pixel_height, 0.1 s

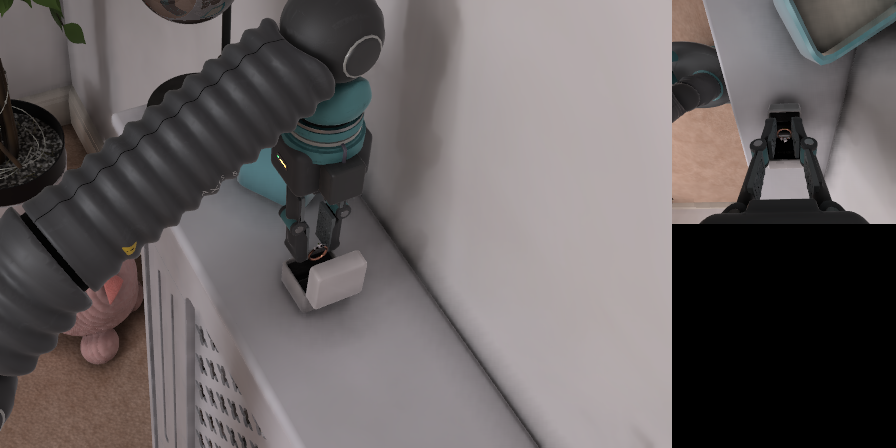R 52 772 653, 2 100 -3, 87 0 49, 19. Camera 835, 7 75 65, 100 -9 0

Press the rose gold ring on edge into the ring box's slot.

R312236062500500500494
